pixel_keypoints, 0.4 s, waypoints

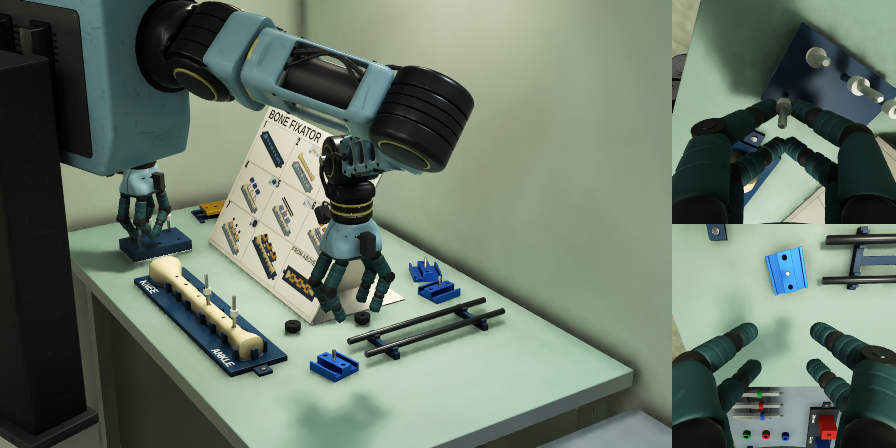R 22 115 1472, 0 93 37, 85 -20 48, 43, tips 19 -29 131, 19 30 132, -19 29 131, -19 -29 131. L -362 13 1935, 0 93 37, 48 -33 81, 7, tips 18 12 130, 19 -12 131, -19 -5 128, -19 7 128. Base. Camera 795, 0 -93 -37

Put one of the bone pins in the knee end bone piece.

R514502500496624500532609500i500500500m500500500r500500500 L306384486314473485307478488t500488495i500519491m500511494r500488494 B500500500
